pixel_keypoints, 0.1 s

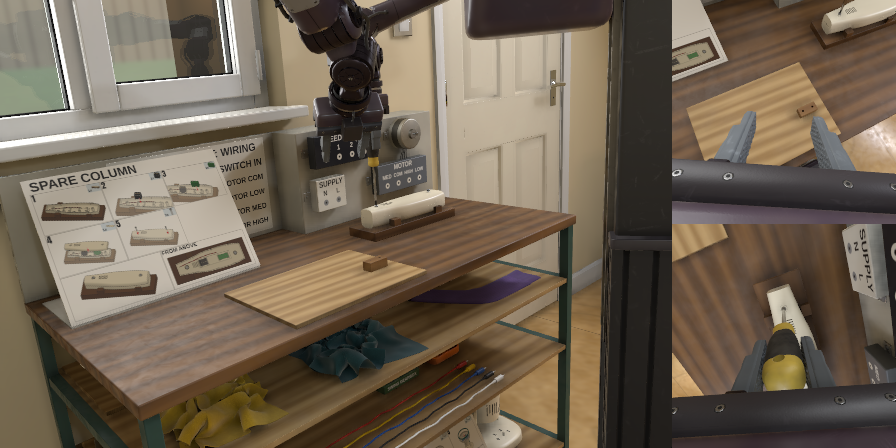R 89 -200 1486, 8 96 25, -43 -20 88, 33. L 14 -131 1084, -6 56 82, 98 -12 16, 55. Base. Camera 1182, -8 -96 -26

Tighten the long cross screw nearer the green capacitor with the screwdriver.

R532305499537379510533378490 L512320500 B500500500
